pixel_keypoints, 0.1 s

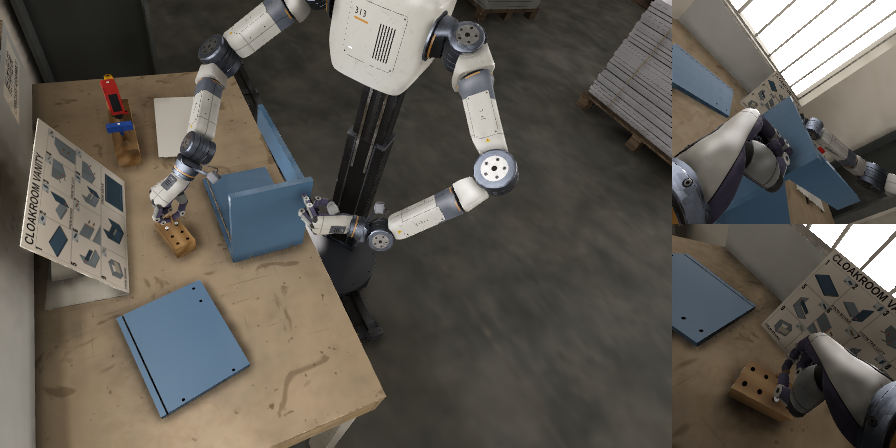R -459 -8 1143, -17 75 65, -69 38 -62, 0, tips 18 38 105, 19 56 108, 6 45 63, -10 43 56, -22 42 51. L -81 -69 1088, -64 -69 34, 74 -44 51, 0, tips 21 -44 80, 18 -47 124, 6 -44 75, -10 -40 66, -23 -39 60. Base. Camera 1888, 16 -63 -76

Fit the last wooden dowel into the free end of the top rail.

R330425516341480505334484505t504525480i507474477m500500500r500500500l501499501 L498506500t500500500i500499500m500500500r500500500l500500500 B500500500
